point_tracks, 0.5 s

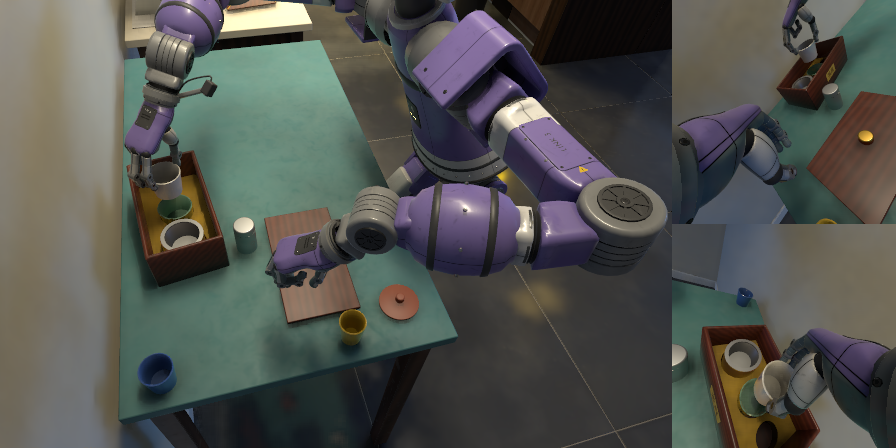R -342 -102 921, -5 63 77, -48 67 -57, 57, tips 16 10 125, 24 82 125, 6 82 125, -10 43 56. L -59 93 782, -5 64 77, 99 14 -6, 28, tips 15 -26 124, 24 -68 125, 7 -69 125, -10 -40 66. Base. Camera 820, 4 -63 -77
0: (145.6, 122.9, 0.828)
1: (174.8, 159.8, 0.943)
2: (147.8, 183.4, 0.899)
3: (0.016, 0.010, 0.125)
4: (0.024, 0.082, 0.125)
5: (0.006, 0.082, 0.125)
6: (-0.010, 0.043, 0.056)
10: (299.1, 234.2, 0.690)
11: (314.0, 280.4, 0.781)
12: (286.1, 276.2, 0.784)
13: (0.015, -0.026, 0.124)
14: (0.024, -0.068, 0.125)
15: (0.007, -0.069, 0.125)
16: (-0.010, -0.040, 0.066)
base: (0.000, 0.000, 0.000)

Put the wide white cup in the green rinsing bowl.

0: (153.1, 142.8, 0.865)
1: (178.3, 178.4, 0.975)
2: (157.4, 197.4, 0.939)
3: (0.016, 0.028, 0.123)
4: (0.024, 0.073, 0.124)
5: (0.005, 0.072, 0.123)
6: (-0.010, 0.044, 0.056)
10: (299.0, 234.2, 0.690)
11: (314.0, 280.4, 0.781)
12: (286.0, 276.2, 0.784)
15: (0.006, -0.069, 0.125)
16: (-0.010, -0.040, 0.067)
